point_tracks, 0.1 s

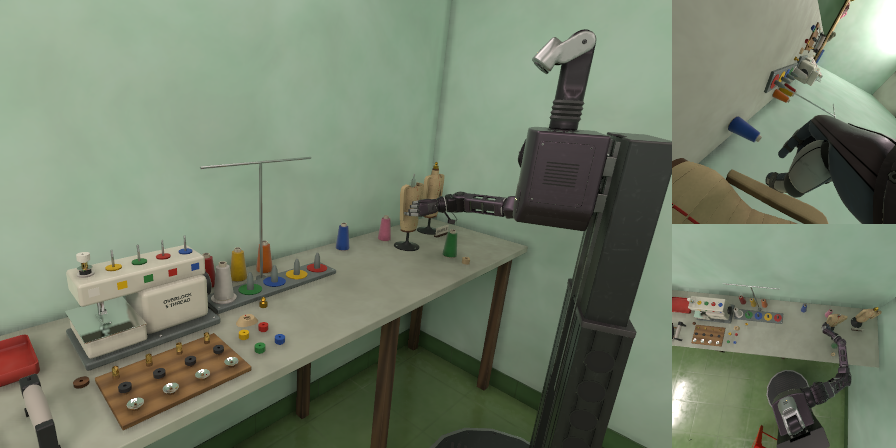R 291 -47 1671, -72 4 70, -67 22 -71, 13, tips 13 21 105, 13 57 105, 6 38 58, -8 34 51, -18 33 46. Base. Camera 625, 5 -95 -30
0: (434.4, 209.5, 1.588)
1: (410.2, 210.5, 1.683)
2: (405.6, 212.1, 1.660)
3: (0.013, 0.021, 0.105)
4: (0.013, 0.057, 0.105)
5: (0.006, 0.038, 0.058)
6: (-0.008, 0.034, 0.051)
7: (-0.018, 0.033, 0.046)
base: (0.000, 0.000, 0.000)

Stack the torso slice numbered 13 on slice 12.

0: (436.0, 209.5, 1.580)
1: (411.4, 210.6, 1.675)
2: (407.1, 212.1, 1.653)
3: (0.013, 0.022, 0.105)
5: (0.006, 0.036, 0.061)
6: (-0.008, 0.035, 0.054)
7: (-0.017, 0.033, 0.047)
